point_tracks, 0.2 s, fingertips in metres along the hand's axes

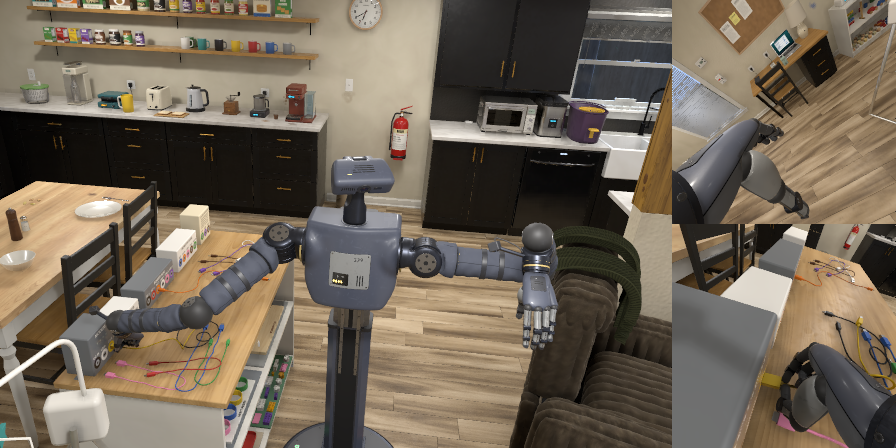R -747 435 1786, -40 84 37, 26 -28 92, 0, tips 15 39 106, 19 54 108, 7 45 63, -10 43 56, -22 42 51. L 452 251 1237, -4 91 42, 13 -41 90, 96, tips 15 12 123, 21 -106 124, 4 -106 125, -13 -107 122, -28 -104 102. Base. Camera 1198, 4 -91 -42
0: (128.4, 321.7, 1.742)
1: (117.7, 349.8, 1.776)
2: (121.5, 346.9, 1.795)
3 thumb: (0.015, 0.039, 0.106)
4 index: (0.019, 0.054, 0.108)
5 middle: (0.007, 0.045, 0.063)
6 ring: (-0.010, 0.043, 0.056)
7 little: (-0.022, 0.042, 0.051)
10: (533.1, 284.6, 1.187)
11: (518.5, 313.8, 1.290)
12: (527.9, 342.4, 1.185)
13 thumb: (0.015, 0.012, 0.123)
14 index: (0.021, -0.106, 0.124)
15 middle: (0.004, -0.106, 0.125)
16 ring: (-0.013, -0.107, 0.122)
17 little: (-0.028, -0.104, 0.102)
base: (0.000, 0.000, 0.000)

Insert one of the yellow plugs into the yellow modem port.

0: (125.9, 321.3, 1.743)
1: (115.1, 349.3, 1.777)
2: (118.8, 346.4, 1.796)
3 thumb: (0.018, 0.047, 0.102)
4 index: (0.021, 0.044, 0.102)
5 middle: (0.007, 0.045, 0.064)
7 little: (-0.022, 0.042, 0.052)
10: (531.0, 284.0, 1.186)
11: (516.8, 313.2, 1.289)
12: (526.0, 341.9, 1.184)
